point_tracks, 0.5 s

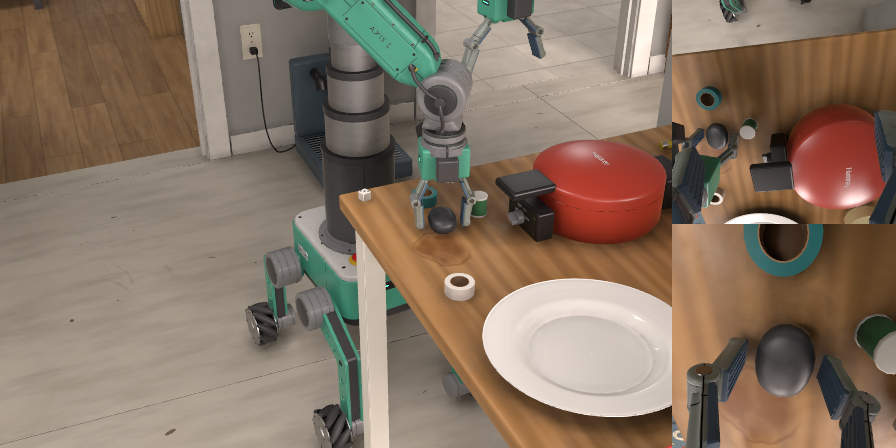R 167 -9 1405, 5 85 53, 100 -6 1, 58. L 265 -253 1425, 5 85 52, 90 -26 34, 116. Camera 750, -5 -85 -52
0: (442.7, 149.2, 1.342)
1: (416.7, 219.0, 1.404)
2: (466.1, 216.0, 1.405)
10: (505.3, -10.4, 1.362)
11: (536.8, 55.6, 1.448)
12: (464.9, 72.7, 1.402)

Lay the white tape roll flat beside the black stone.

0: (443.3, 135.1, 1.324)
1: (417.3, 207.4, 1.384)
2: (467.3, 203.8, 1.386)
10: (505.5, -10.3, 1.363)
11: (536.9, 55.7, 1.448)
12: (465.1, 72.8, 1.402)
